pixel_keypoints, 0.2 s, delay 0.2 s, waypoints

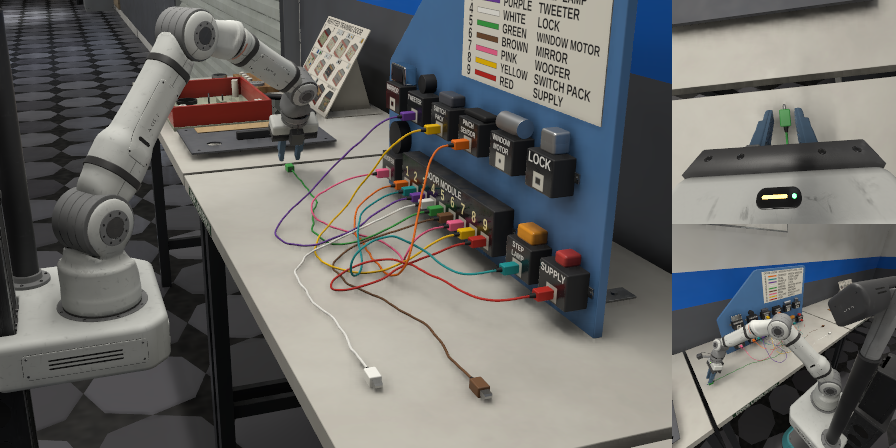R -115 -172 2114, -14 64 76, 96 -11 27, 30. Base. Camera 604, -1 -94 -34

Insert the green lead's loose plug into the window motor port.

R458344500443398500462395500 B500500500
